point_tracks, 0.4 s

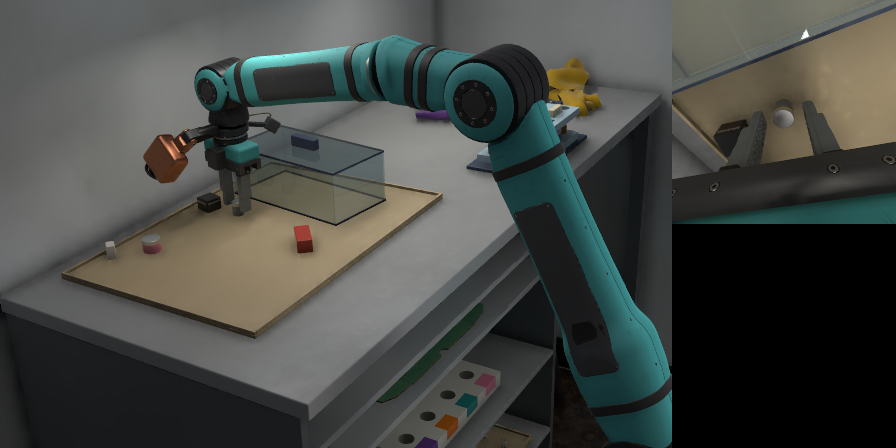R -184 -42 1826, 6 91 41, 66 28 -70, 41. Base. Camera 735, -6 -91 -41
0: (229.5, 139.2, 1.776)
1: (226.4, 196.1, 1.847)
2: (245.9, 204.6, 1.805)
base: (0.000, 0.000, 0.000)

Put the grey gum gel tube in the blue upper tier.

0: (229.2, 139.6, 1.776)
1: (230.0, 198.1, 1.839)
2: (241.5, 203.2, 1.814)
